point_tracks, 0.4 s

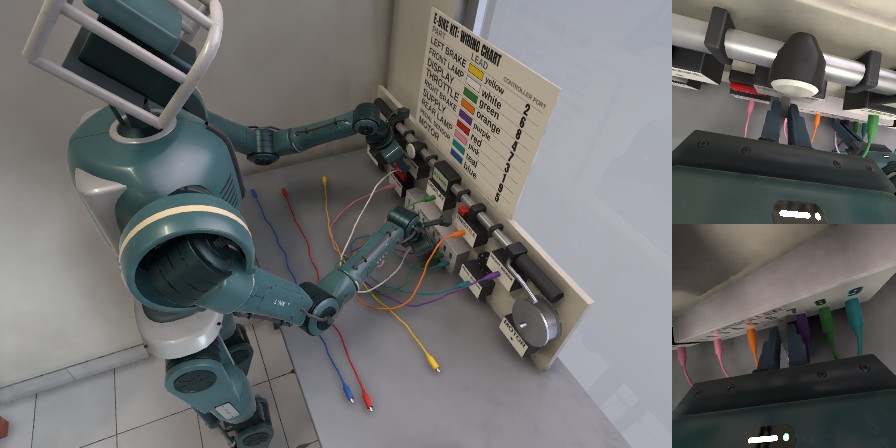R 242 47 1193, 42 25 87, 35 84 -41, 11. L 182 -158 1209, 52 45 73, 36 66 -66, 11. Base. Camera 908, 0 -71 -70
0: (412.7, 230.0, 1.088)
1: (422.2, 235.5, 1.199)
2: (427.2, 245.5, 1.186)
10: (382.2, 139.6, 1.122)
11: (404.3, 168.5, 1.199)
12: (399.1, 162.0, 1.220)
base: (0.000, 0.000, 0.000)

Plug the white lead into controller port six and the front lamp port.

0: (415.2, 229.6, 1.090)
1: (426.0, 236.6, 1.198)
2: (429.2, 243.0, 1.190)
10: (384.7, 139.7, 1.124)
11: (406.1, 166.9, 1.205)
12: (402.7, 162.7, 1.218)
